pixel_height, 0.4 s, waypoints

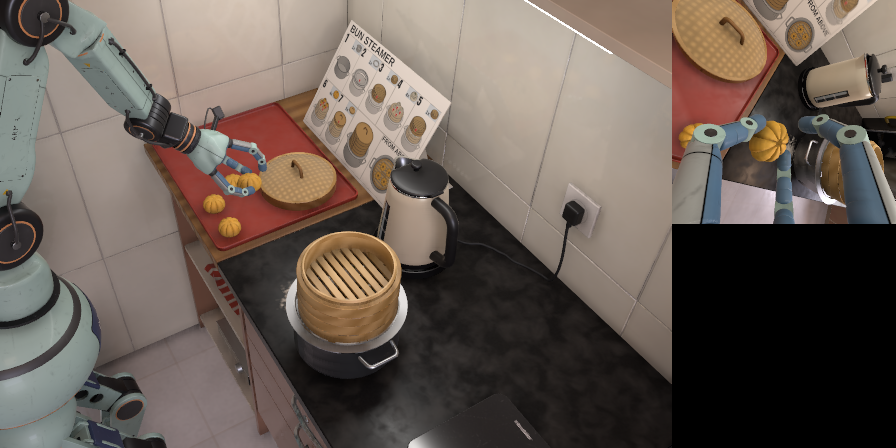R -176 967 1129, 72 68 12, 49 -38 -79, 45, tips 0 -32 147, 23 14 146, -28 16 147. Base. Camera 1159, 0 70 71, 100 0 0

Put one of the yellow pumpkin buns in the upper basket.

R272189222499519499498t500501499i501501500m502498499 B500500500
